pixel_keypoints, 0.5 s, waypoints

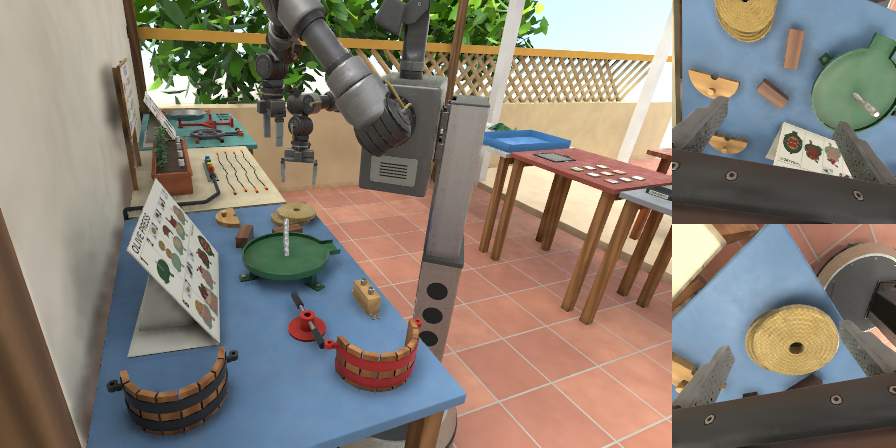R -148 -173 1563, -7 96 28, 100 8 -1, 110. L -197 -269 1239, -6 90 43, 44 41 -80, 110. Base. Camera 1471, 5 -90 -43

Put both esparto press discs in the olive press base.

R458411505442454511474456517 L439322519458385542422376494 B500500500
